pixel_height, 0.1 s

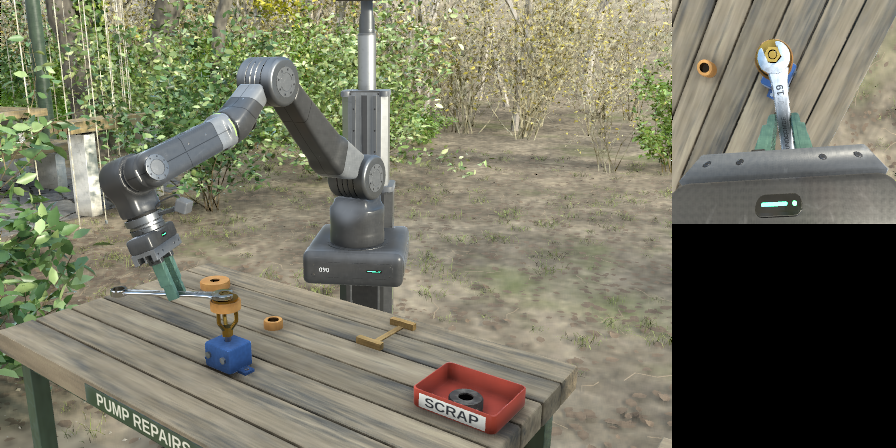R -304 420 1129, 33 94 -6, -16 0 -99, 20. Base. Camera 570, 0 25 97, 100 1 0

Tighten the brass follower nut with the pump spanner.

R177288149502506499480 B500500500
